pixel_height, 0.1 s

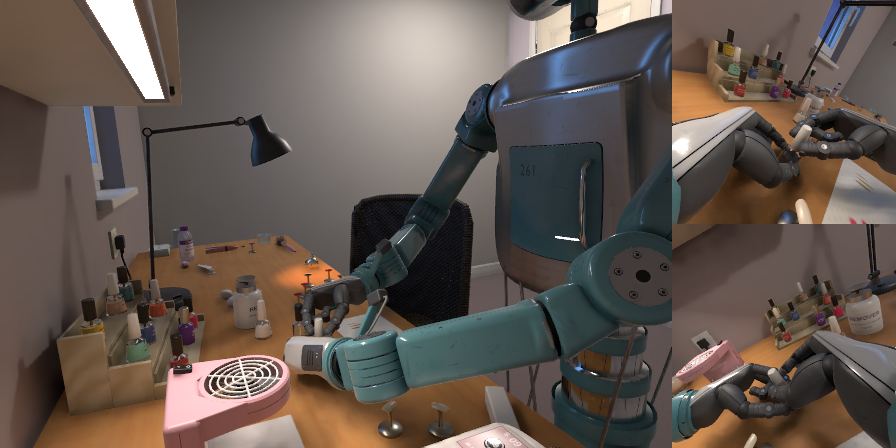R -44 285 634, -17 36 -92, -98 -1 18, 6, tips 15 31 124, 16 60 126, 6 45 62. L -45 320 624, 12 47 88, 99 0 -13, 12, tips 15 -28 124, 16 -65 125, 7 -45 63. Camera 339, -1 17 99, 100 5 0

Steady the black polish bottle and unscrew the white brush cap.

R318328056510501499502t500497499i499503499m500499501 L318351020500500500488t501474490i504526490m500500500
